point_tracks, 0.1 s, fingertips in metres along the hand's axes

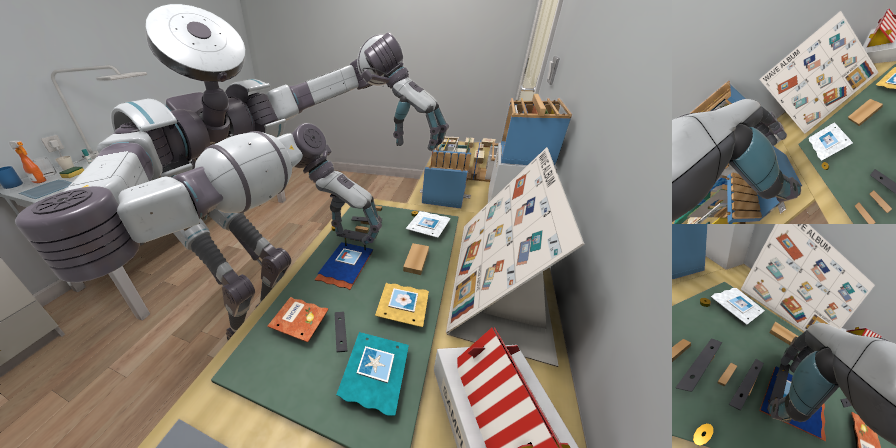R 48 20 788, 5 86 52, 88 20 -43, 64, tips 21 15 153, 30 102 155, 6 98 154. L 232 -239 869, 8 84 53, -82 -25 51, 77, tips 21 -9 153, 30 -106 154, 6 -106 155. Camera 506, -7 -84 -53
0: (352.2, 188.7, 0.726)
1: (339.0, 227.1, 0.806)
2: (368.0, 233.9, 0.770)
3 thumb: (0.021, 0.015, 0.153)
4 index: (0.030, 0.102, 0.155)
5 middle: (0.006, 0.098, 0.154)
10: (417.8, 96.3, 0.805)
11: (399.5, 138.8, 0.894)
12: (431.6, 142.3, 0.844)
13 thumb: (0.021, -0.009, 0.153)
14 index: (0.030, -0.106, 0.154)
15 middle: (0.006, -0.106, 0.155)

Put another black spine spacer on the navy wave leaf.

0: (352.6, 190.4, 0.727)
1: (341.7, 229.0, 0.804)
2: (365.7, 234.8, 0.774)
3 thumb: (0.022, 0.025, 0.152)
4 index: (0.030, 0.094, 0.154)
10: (418.0, 96.5, 0.805)
11: (399.7, 138.9, 0.894)
12: (431.8, 142.4, 0.844)
15 middle: (0.006, -0.107, 0.155)
